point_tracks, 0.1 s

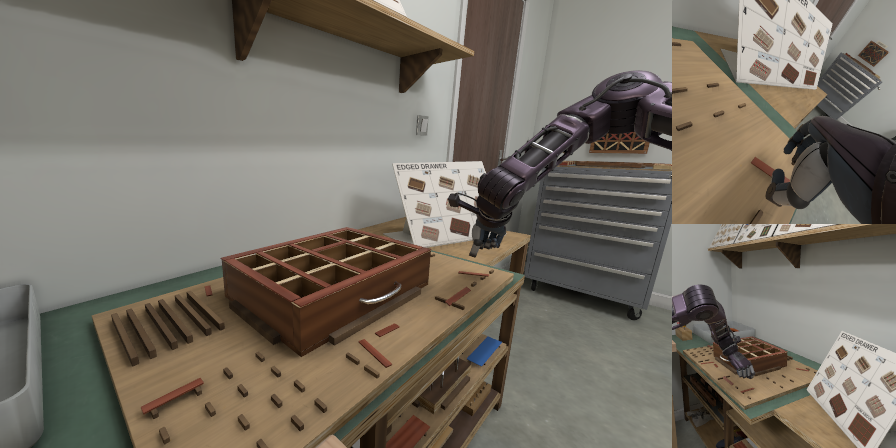R 323 72 720, -16 93 33, 52 -21 83, 13, tips 15 21 90, 14 57 92, 5 36 63, -8 34 56, -18 33 50. Base. Camera 322, 0 -97 -25
0: (489.0, 205.3, 0.680)
1: (471.5, 255.9, 0.706)
2: (473.6, 251.8, 0.733)
3: (0.015, 0.021, 0.090)
4: (0.014, 0.057, 0.092)
5: (0.005, 0.036, 0.063)
6: (-0.008, 0.034, 0.056)
7: (-0.018, 0.033, 0.050)
base: (0.000, 0.000, 0.000)

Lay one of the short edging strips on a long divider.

0: (489.7, 216.6, 0.691)
1: (472.0, 265.7, 0.719)
2: (475.0, 261.5, 0.745)
